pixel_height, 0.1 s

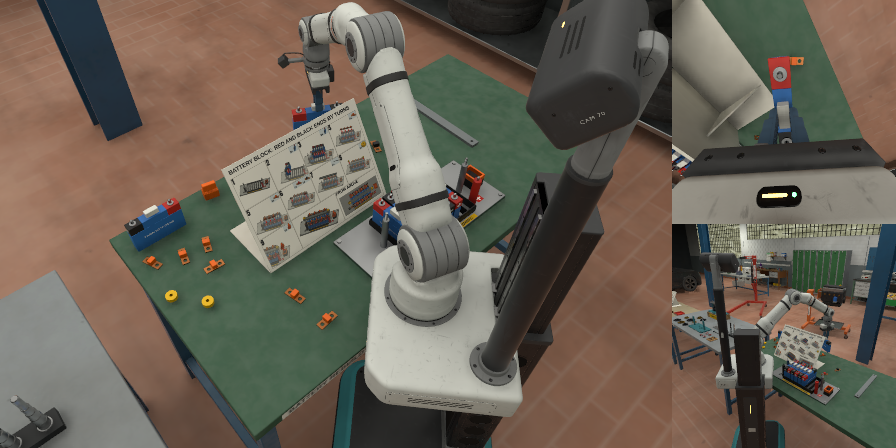R -59 902 1208, 0 100 -1, -21 0 98, 16. Base. Camera 1117, -1 76 65, 100 1 0

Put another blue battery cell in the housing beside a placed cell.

R341094228501520500492 B500500500
